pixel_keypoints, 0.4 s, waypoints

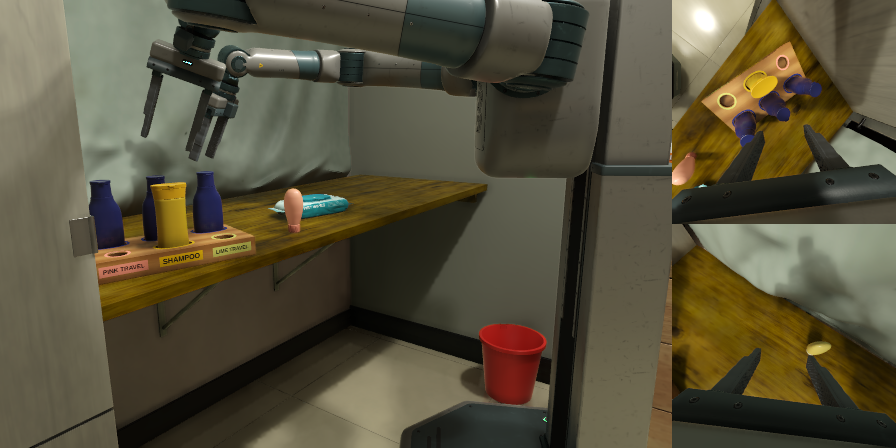R -359 -188 1341, -39 88 27, 20 -21 96, 84. L -323 -168 959, -37 86 36, -92 -27 -29, 72. Base. Camera 1025, -1 -98 -22

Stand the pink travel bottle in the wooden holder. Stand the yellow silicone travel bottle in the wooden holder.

R391346575371406573383402569 L401281560368352589400381527 B500500500
